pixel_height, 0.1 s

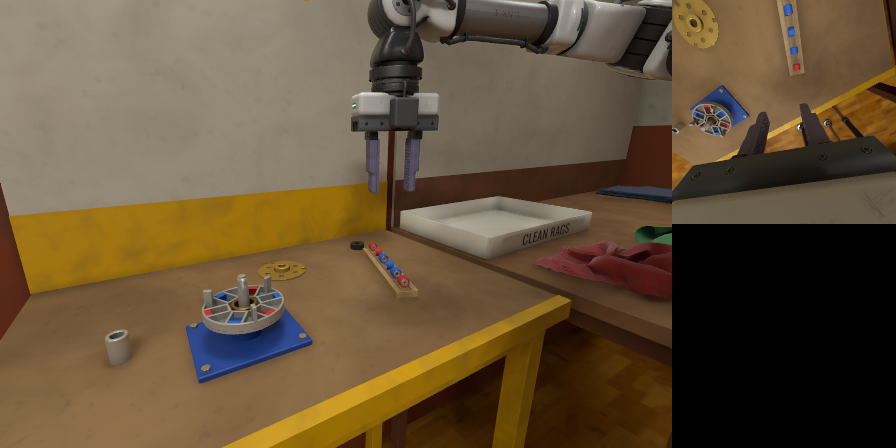R 81 69 474, 1 100 1, 98 -1 20, 44. Base. Camera 265, 0 26 96, 100 0 0

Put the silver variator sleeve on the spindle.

R356195181500499501500 B500500500
